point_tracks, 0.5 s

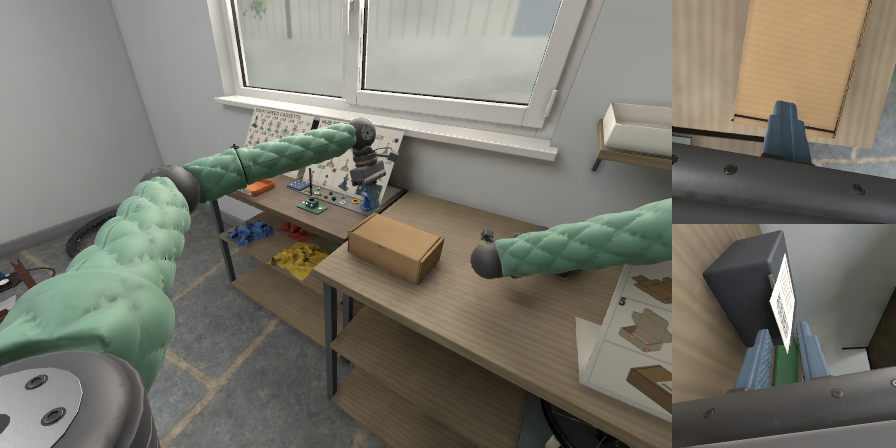R 555 73 795, 90 -7 43, 13 -90 -42, 26. L 117 -60 892, 24 92 30, -65 38 -66, 0. Base. Camera 1324, 0 -85 -53
0: (513.0, 255.5, 0.743)
1: (537.9, 257.3, 0.804)
2: (545.1, 242.7, 0.785)
10: (365.6, 164.0, 0.856)
11: (372.0, 204.2, 0.885)
12: (375.7, 202.0, 0.898)
base: (0.000, 0.000, 0.000)

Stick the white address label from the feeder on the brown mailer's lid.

0: (517.4, 254.5, 0.751)
1: (541.6, 256.3, 0.813)
2: (548.8, 241.8, 0.794)
10: (365.3, 164.1, 0.856)
11: (371.7, 204.3, 0.885)
12: (375.4, 202.0, 0.899)
